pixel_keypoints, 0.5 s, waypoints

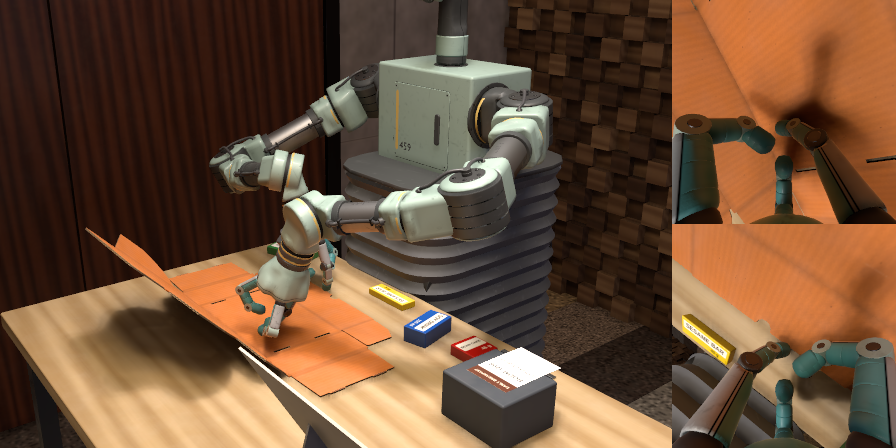R -22 120 1560, 32 94 11, -51 7 86, 9, tips 0 0 146, 17 9 108, -16 10 109. L -128 186 1383, -36 82 45, 77 -1 64, 12, tips 0 -3 144, 16 -10 108, -17 -10 109. Base. Camera 657, -1 -94 -34

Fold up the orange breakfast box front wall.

R475493504490581494481582497t500500501i500500500m500499501 L451587505442663510419669501t500535513i500500500m500500500
